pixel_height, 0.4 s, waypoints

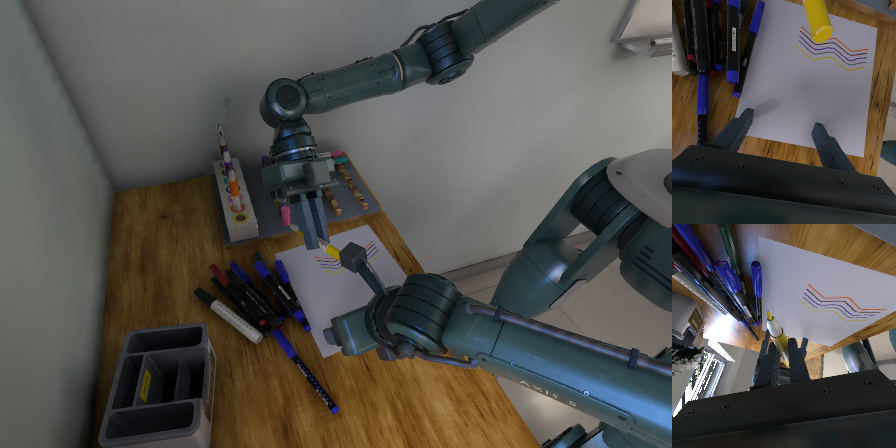R -14 418 393, 27 73 -63, 67 33 67, 13. L 49 485 290, -22 86 46, 90 0 43, 80. Base. Camera 501, 2 70 72, 100 -4 0

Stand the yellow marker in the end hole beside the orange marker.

R297215096525473559487 L358326009499500500500 B500500500
